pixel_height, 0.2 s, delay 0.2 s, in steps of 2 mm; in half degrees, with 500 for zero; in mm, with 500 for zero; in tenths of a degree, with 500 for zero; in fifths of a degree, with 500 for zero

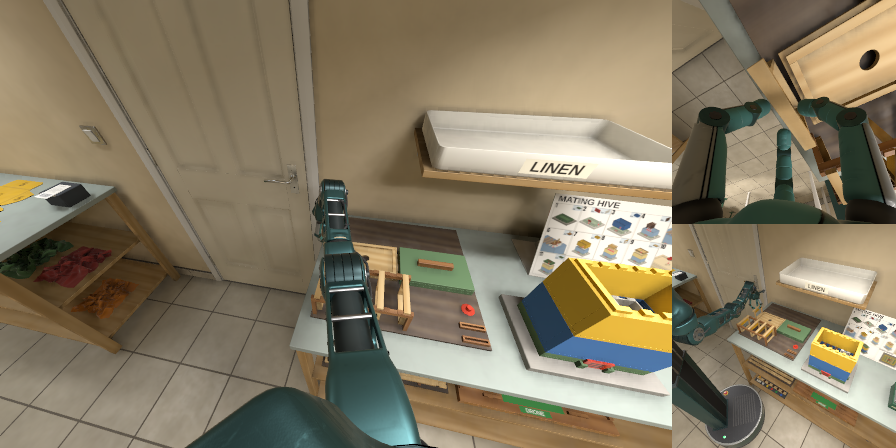R -27 584 592, 5 100 -1, 38 -3 -93, 36, tips 0 -27 153, 23 13 152, -23 13 153. Base. Head 55 42. Camera 1543, 0 67 74, 100 0 0

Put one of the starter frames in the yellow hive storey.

R328234479500500500487t500509500i495497500m507496500
